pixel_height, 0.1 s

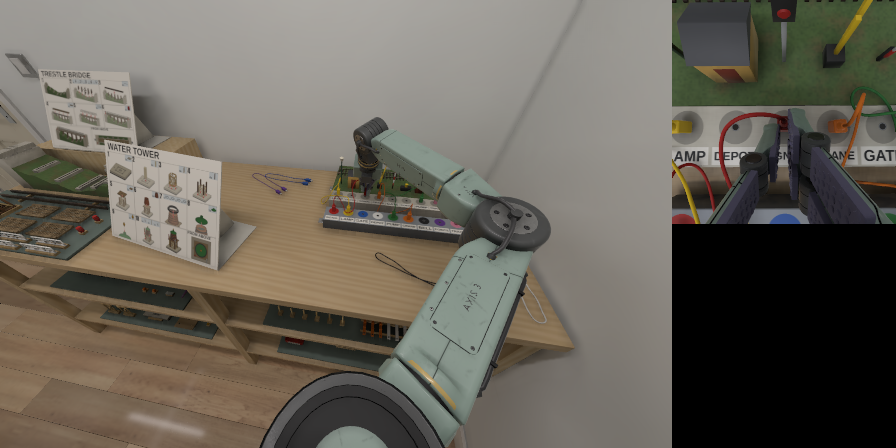R 106 444 666, 7 91 41, 98 1 -18, 6. Base. Camera 532, 0 68 73, 100 0 0

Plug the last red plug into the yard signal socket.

R365189080500500500502 B500500500
